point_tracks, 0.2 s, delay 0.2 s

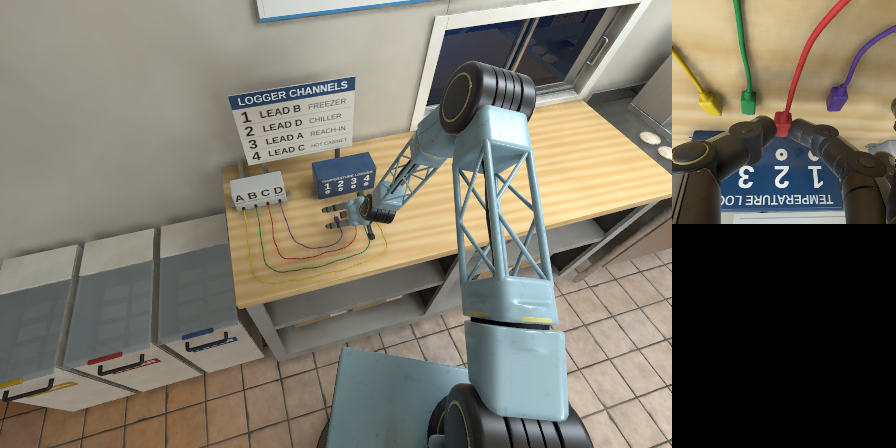R 63 -46 1241, -23 0 97, -95 24 -22, 9, tips 0 -19 175, 30 102 173, 0 14 178, -30 101 174. Camera 1040, 0 -58 -82
0: (361.5, 209.7, 1.124)
1: (355.3, 209.9, 1.244)
2: (348.1, 211.7, 1.237)
3: (0.000, -0.019, 0.175)
4: (0.030, 0.102, 0.173)
5: (0.000, 0.014, 0.178)
6: (-0.030, 0.101, 0.174)

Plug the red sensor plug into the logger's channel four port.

0: (376.9, 192.6, 1.135)
1: (367.1, 194.9, 1.253)
2: (362.4, 196.3, 1.248)
3: (0.000, -0.003, 0.169)
4: (0.030, 0.094, 0.177)
5: (0.000, -0.010, 0.166)
6: (-0.030, 0.095, 0.176)
